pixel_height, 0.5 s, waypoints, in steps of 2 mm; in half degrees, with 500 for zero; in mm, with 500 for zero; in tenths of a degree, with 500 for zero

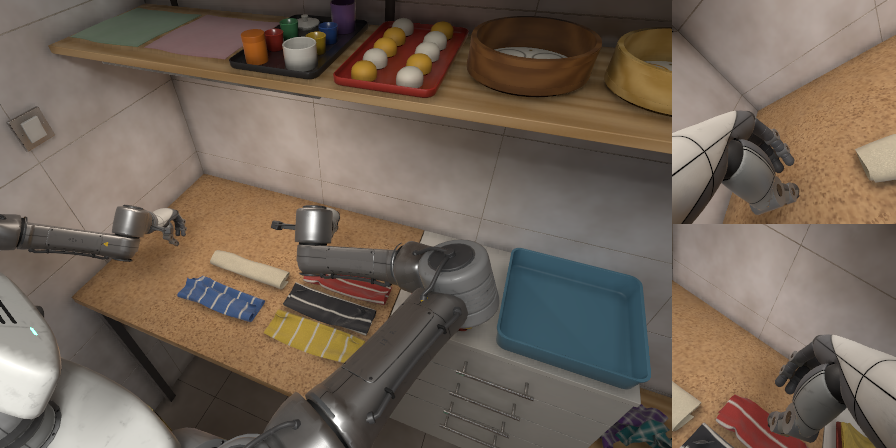R -87 776 745, -12 98 14, 28 -10 95, 32, tips 15 26 134, 25 75 135, 6 74 135, -11 43 71. L -548 901 902, 1 100 10, -9 10 -99, 22, tips 15 -32 134, 26 -70 135, 6 -70 135, -11 -44 71. Base. Camera 1806, -4 69 72, 100 5 0

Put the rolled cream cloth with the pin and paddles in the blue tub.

R318239516499500500501t500500500i500500500m500501500r500500499 L177236453500500500500t500500500i500500500m501500500r500500500 B571530516
